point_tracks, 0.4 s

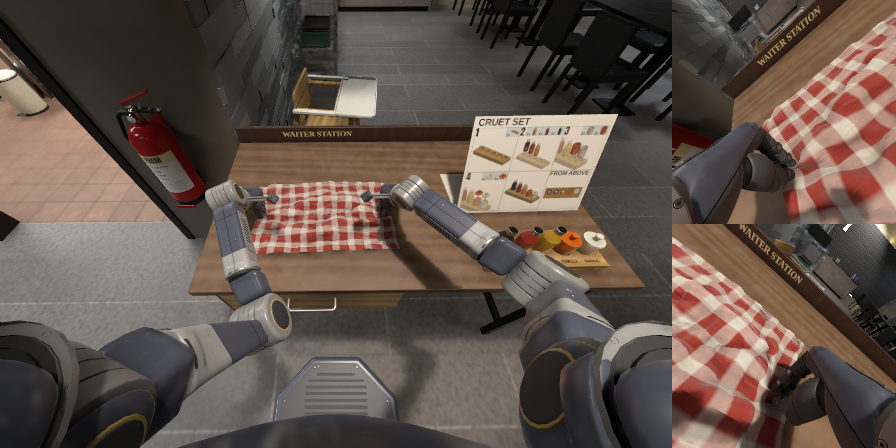R 162 -47 817, 1 58 82, -4 -82 58, 0, tips 15 33 124, 24 46 124, 7 48 125, -10 40 58, -22 41 53. L -250 -35 808, 0 58 81, 3 81 -58, 0, tips 15 -38 125, 24 -48 125, 5 -49 125, -10 -42 56, -22 -42 51. Base. Head 0 54. Camera 1452, 0 -58 -81
0: (389.3, 183.9, 0.719)
1: (383.5, 211.4, 0.811)
2: (382.6, 206.8, 0.823)
3: (0.015, 0.033, 0.124)
4: (0.024, 0.046, 0.124)
5: (0.007, 0.048, 0.125)
6: (-0.010, 0.040, 0.058)
7: (-0.022, 0.041, 0.053)
10: (249.9, 187.3, 0.710)
11: (259.7, 214.8, 0.802)
12: (260.6, 210.1, 0.814)
13: (0.015, -0.038, 0.125)
14: (0.024, -0.048, 0.125)
15: (0.005, -0.049, 0.125)
16: (-0.010, -0.042, 0.056)
17: (-0.022, -0.042, 0.051)
base: (0.000, 0.000, 0.000)
head: (0.000, 0.949)

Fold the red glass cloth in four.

0: (389.2, 184.5, 0.721)
1: (383.5, 212.0, 0.812)
2: (382.6, 207.4, 0.824)
3: (0.019, 0.068, 0.108)
4: (0.018, 0.031, 0.116)
5: (0.004, 0.032, 0.115)
6: (-0.011, 0.043, 0.056)
7: (-0.022, 0.042, 0.051)
10: (250.0, 188.2, 0.714)
11: (259.8, 215.6, 0.805)
12: (260.7, 210.9, 0.817)
13: (0.019, -0.076, 0.107)
14: (0.017, -0.031, 0.117)
15: (0.005, -0.034, 0.116)
